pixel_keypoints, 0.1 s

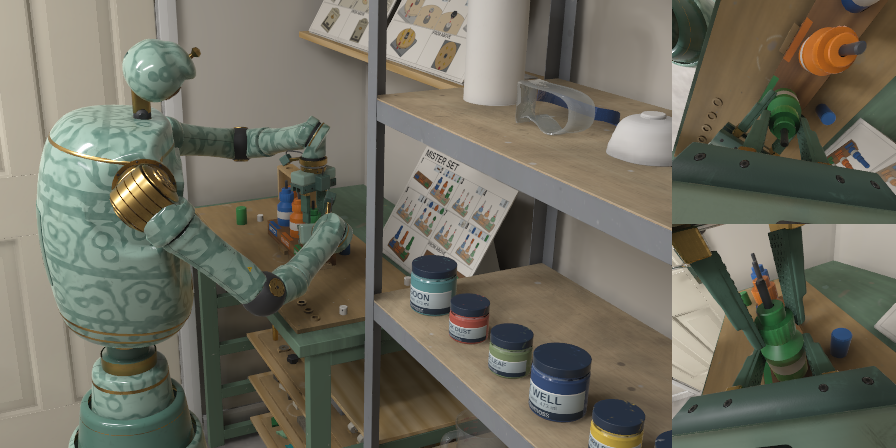R -56 20 2194, -23 0 97, 97 -8 23, 50. L -55 -20 2178, 0 94 34, 73 -24 64, 38. Base. Camera 873, 0 -94 -35

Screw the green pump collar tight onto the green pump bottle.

R487511500465512500489510499 L476418500485483498468489502 B500500500
